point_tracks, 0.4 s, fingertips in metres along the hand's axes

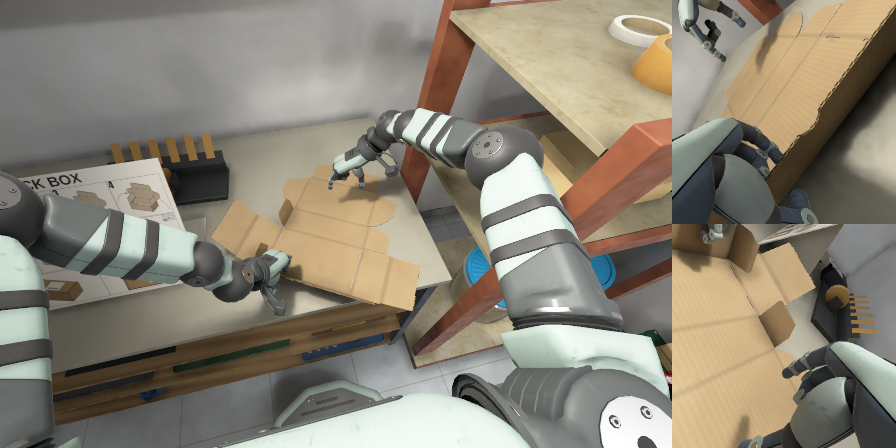R 26 -101 770, -1 57 82, -100 1 -1, 47, tips 13 -1 104, 13 80 106, 5 37 63, -9 33 55. L -129 127 686, -1 57 82, -38 76 -52, 18, tips 14 -17 91, 14 -58 91, 5 -37 58, -9 -34 51. Base. Head -13 55. Camera 669, 0 -57 -82
0: (346.4, 149.9, 0.672)
1: (357.2, 184.9, 0.771)
2: (332.0, 185.1, 0.770)
3 thumb: (0.013, -0.001, 0.104)
4 index: (0.013, 0.080, 0.106)
5 middle: (0.005, 0.037, 0.063)
6 ring: (-0.009, 0.033, 0.055)
10: (271.9, 252.2, 0.587)
11: (276.8, 283.6, 0.676)
12: (284.5, 269.9, 0.696)
13 thumb: (0.014, -0.017, 0.091)
14 index: (0.014, -0.058, 0.091)
15 middle: (0.005, -0.037, 0.058)
16 ring: (-0.009, -0.034, 0.051)
base: (0.000, 0.000, 0.000)
head: (-0.224, 0.964)

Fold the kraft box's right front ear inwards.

0: (346.4, 149.8, 0.672)
1: (357.2, 184.9, 0.771)
2: (332.0, 185.1, 0.770)
4 index: (0.012, 0.079, 0.106)
6 ring: (-0.009, 0.033, 0.056)
10: (265.8, 250.0, 0.555)
11: (269.7, 287.2, 0.638)
12: (281.9, 265.4, 0.669)
13 thumb: (0.013, -0.004, 0.097)
14 index: (0.013, -0.072, 0.094)
15 middle: (0.005, -0.036, 0.061)
16 ring: (-0.009, -0.034, 0.055)
